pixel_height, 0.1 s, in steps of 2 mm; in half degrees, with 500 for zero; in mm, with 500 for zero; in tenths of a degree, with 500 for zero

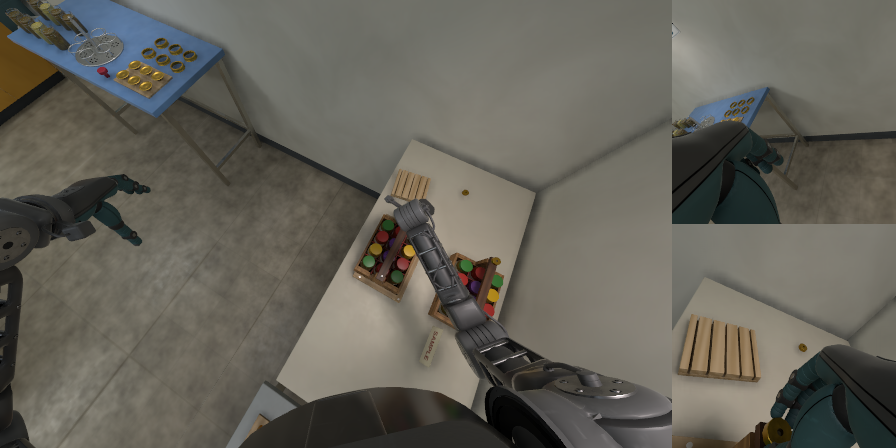R 279 765 305, -1 100 0, 80 0 60, 22, tips 17 26 125, 24 63 125, 6 64 125, -10 43 55. L -411 431 178, 0 100 0, 18 0 -98, 96, tips 15 12 123, 21 -106 124, 4 -106 125, -13 -107 122. Base. Camera 1722, 0 94 34, 100 0 0

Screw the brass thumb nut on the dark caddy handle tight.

R411215478500462500506t500499500i500504500m500505500r500499500 L138213645 B500500500
